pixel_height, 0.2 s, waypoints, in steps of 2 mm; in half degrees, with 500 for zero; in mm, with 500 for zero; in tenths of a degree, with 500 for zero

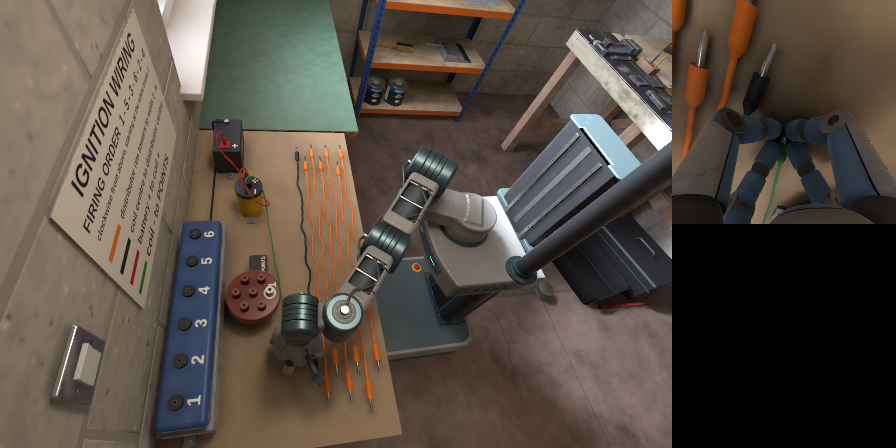R 19 876 196, 0 100 0, -96 0 27, 15, tips 0 -18 155, 16 0 154, 0 16 155, -19 0 156. Base. Camera 1715, 11 83 55, 99 -14 0

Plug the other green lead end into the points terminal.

R297350419501511500497t500500500i500500500m500497499r504500498 B500500500
